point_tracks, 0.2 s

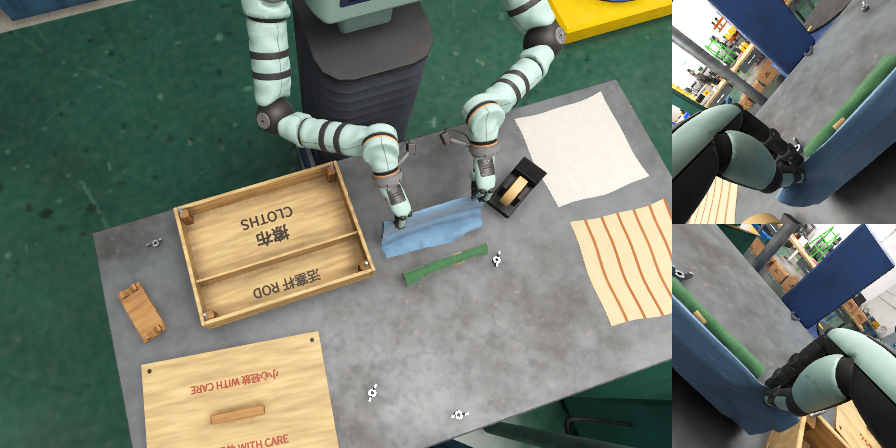R 148 -10 1181, 5 46 89, 35 82 -44, 0, tips 12 30 105, 18 41 105, 3 41 105. L 332 -66 1201, 3 47 88, -24 -85 46, 0, tips 12 -29 105, 19 -40 105, 4 -40 107. Base. Camera 2091, 1 -31 -95
0: (401.6, 192.5, 1.074)
1: (396.6, 215.3, 1.185)
2: (400.1, 222.3, 1.177)
3: (0.012, 0.030, 0.105)
4: (0.018, 0.041, 0.105)
5: (0.003, 0.041, 0.105)
10: (487.0, 166.4, 1.095)
11: (473.5, 191.7, 1.205)
12: (476.7, 198.7, 1.196)
13: (0.012, -0.029, 0.105)
14: (0.019, -0.040, 0.105)
15: (0.004, -0.040, 0.107)
base: (0.000, 0.000, 0.000)

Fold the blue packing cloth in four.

0: (401.9, 192.8, 1.074)
1: (396.8, 215.5, 1.185)
2: (400.4, 222.6, 1.176)
3: (0.013, 0.044, 0.101)
4: (0.017, 0.034, 0.102)
5: (0.004, 0.036, 0.103)
10: (487.2, 167.0, 1.095)
11: (473.7, 192.1, 1.206)
12: (476.8, 199.1, 1.196)
13: (0.013, -0.042, 0.101)
14: (0.017, -0.033, 0.102)
15: (0.004, -0.035, 0.104)
base: (0.000, 0.000, -0.001)
